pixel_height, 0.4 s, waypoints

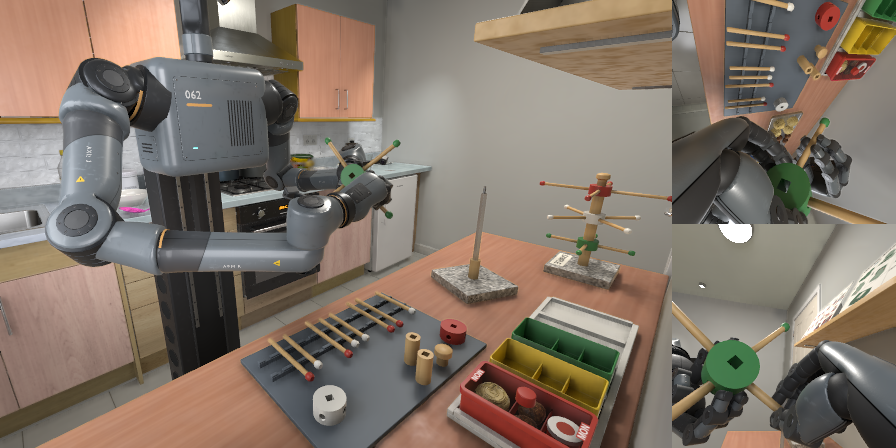R 82 167 719, 34 46 82, 68 -72 13, 2, tips 16 38 123, 24 57 125, 6 57 124, -14 43 56. L 45 134 772, -2 -38 -92, 15 -91 37, 46, tips 16 -13 123, 26 -75 124, 6 -75 124, -14 -43 56. Base. Camera 474, 0 30 95, 100 0 0

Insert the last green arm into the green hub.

R368199304509508518498t507536480i498479491m500483490r500500500 L356180338501499500485t507457487i500519496m499520493r500500500 B500500500
